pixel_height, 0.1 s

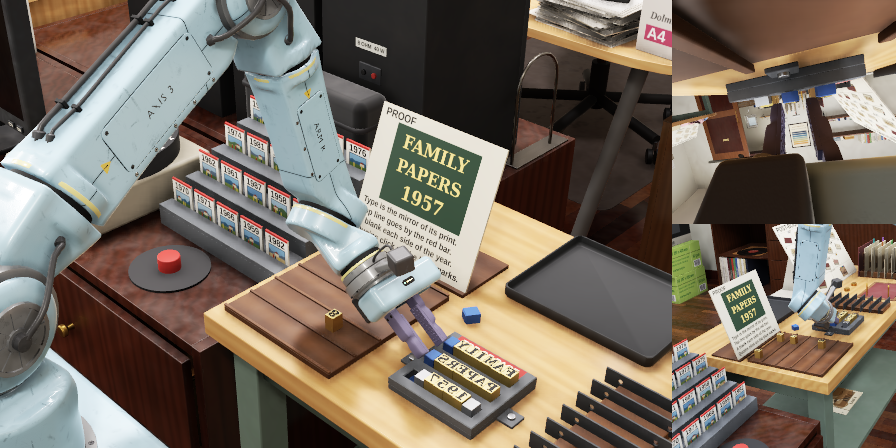R 96 736 919, 58 58 -58, 71 -1 70, 23. Base. Camera 769, 0 53 85, 100 1 0

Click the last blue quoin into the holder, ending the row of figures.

R422333046503503503499 B500500500
